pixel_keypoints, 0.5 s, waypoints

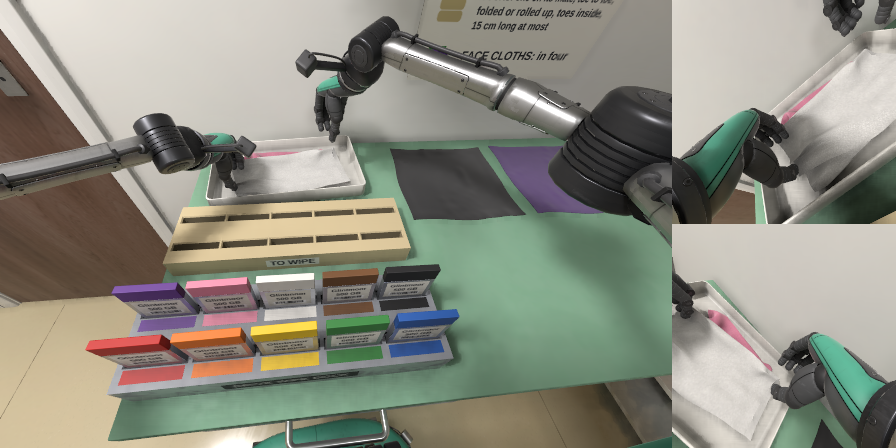R -18 -209 598, -9 65 75, -42 -71 57, 31, tips 15 24 124, 21 70 126, 4 70 125, -13 70 122, -27 72 109. L -221 -108 591, 1 48 88, 2 88 -48, 43, tips 15 -18 124, 21 -76 125, 4 -76 125, -12 -77 121, -28 -78 109. Base. Head -10 38. Camera 1217, 4 -64 -77

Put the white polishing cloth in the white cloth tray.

R495273500495367503487352497t500500500i500500500m500500500r500500500l500500500 L378368500397450497402412503t500500500i500500500m500500500r500500500l500500500 E499500
